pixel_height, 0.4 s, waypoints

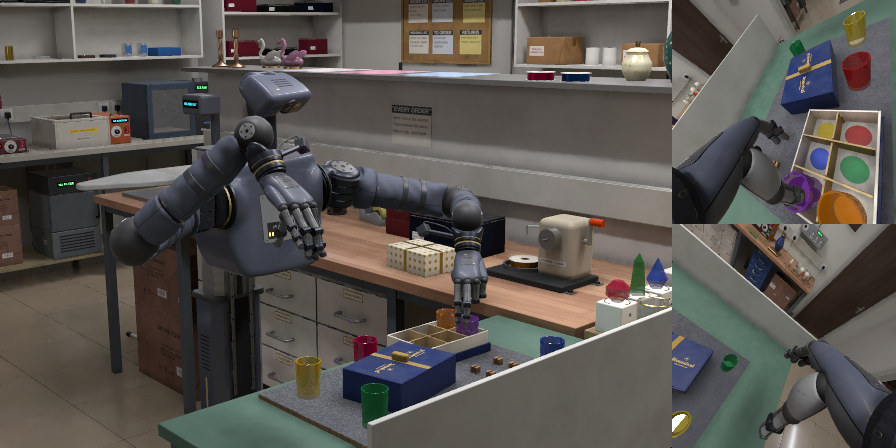R -72 381 1620, 0 100 0, 67 0 -74, 96, tips 15 -12 123, 21 106 124, 4 106 125, -13 107 122, -28 104 102. L 276 621 1979, 0 100 0, 9 0 100, 77, tips 15 0 124, 24 -93 126, 7 -92 126, -10 -41 62, -22 -40 56. Base. Camera 737, 0 21 98, 100 1 0

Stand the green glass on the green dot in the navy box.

R298246356500500500500 L431329122500493500501t500499500i500500500m500499500r500500504l501500503 B500500500
